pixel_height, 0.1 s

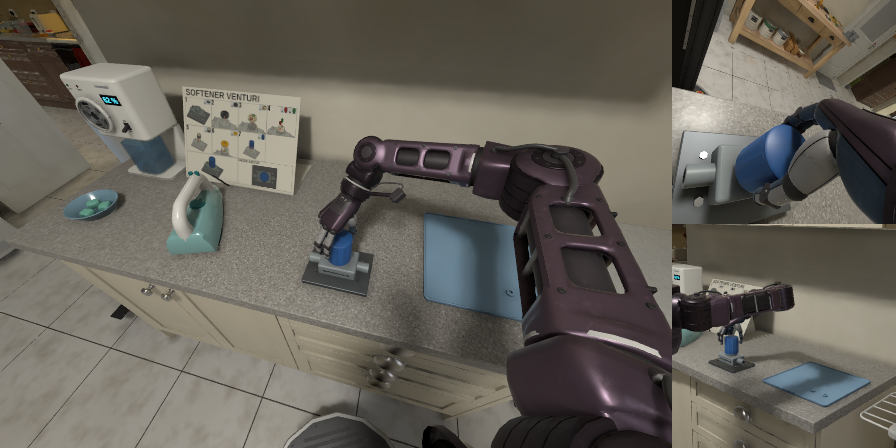R 6 420 344, 0 100 -1, -76 -1 -64, 65, tips 12 0 105, 20 78 106, 5 78 105, -8 34 55, -18 33 50. Base. Camera 527, 0 72 69, 100 0 0

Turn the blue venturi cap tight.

R338243107500479500501t500500500i500500500m500499500l500500500 B500500500
